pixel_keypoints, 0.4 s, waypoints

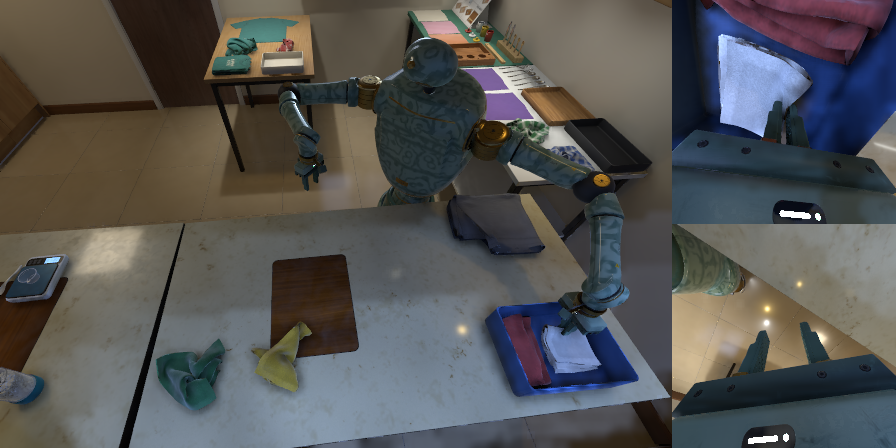R -97 -159 1176, 0 61 79, -63 62 -48, 44. L 701 323 920, 2 73 68, -9 -67 73, 8. Base. Camera 981, -1 -61 -79

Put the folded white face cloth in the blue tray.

R472403500 L747623502721645507730665496 B500500500
